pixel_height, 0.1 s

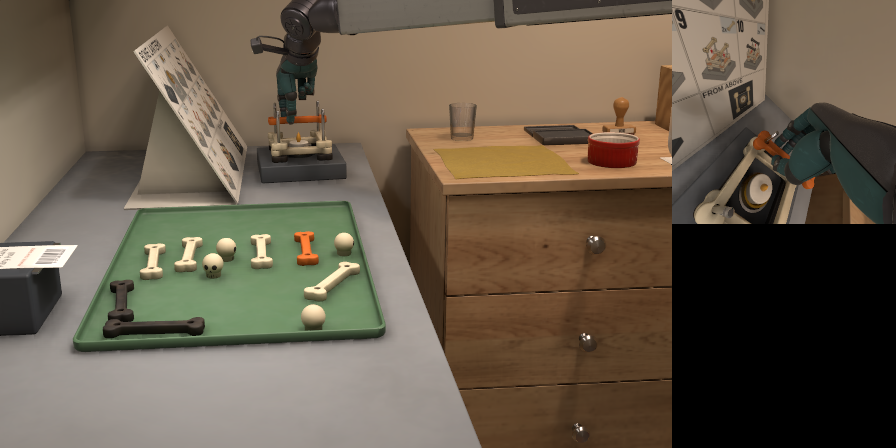R -97 330 1673, -1 100 0, -20 0 98, 9, tips 15 35 122, 23 60 122, 6 59 123, -8 29 63, -17 31 56. Base. Camera 431, -1 31 95, 100 2 0

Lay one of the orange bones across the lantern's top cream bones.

R289123084500500500499t500499500i500501500m500501500r500500499l500500501 B500500500
